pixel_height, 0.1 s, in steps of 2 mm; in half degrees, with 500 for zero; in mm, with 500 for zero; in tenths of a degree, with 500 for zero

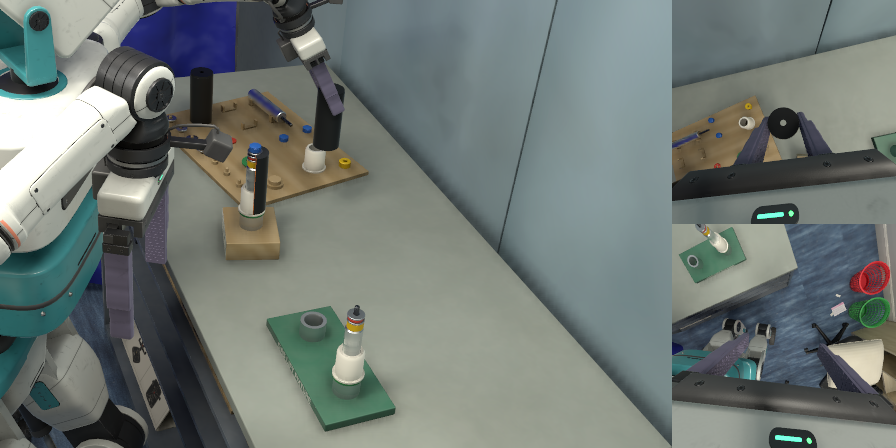R -156 713 883, 0 100 0, -12 0 -99, 128. L 73 848 1651, 43 89 15, 32 0 -95, 50. Base. Camera 1864, 5 56 82, 100 -10 0

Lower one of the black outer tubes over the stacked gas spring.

R139287576500500500500 L334110513500501500490 B500500500
